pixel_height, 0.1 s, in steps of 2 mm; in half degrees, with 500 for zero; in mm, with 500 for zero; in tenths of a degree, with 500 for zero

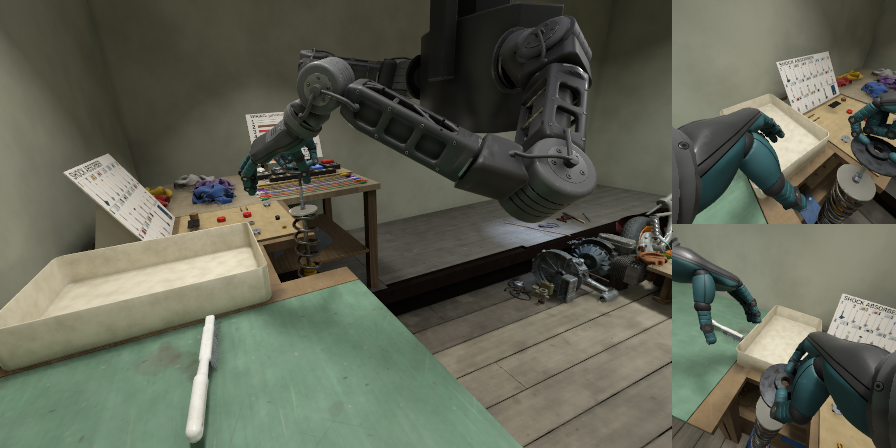R -100 141 773, 13 94 -32, -93 0 -37, 15, tips 18 26 107, 17 66 108, 6 45 63, -10 43 56. L -121 130 628, -3 87 50, 100 1 4, 91, tips 15 6 124, 21 -99 125, 4 -100 125, -13 -99 121. Base. Camera 1182, -2 35 94, 100 7 0

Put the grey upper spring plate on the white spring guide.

R298171519500500500485t499515493i503484491r500500500 L279179526t500500500i500500500m500500500r500500500 B500500500
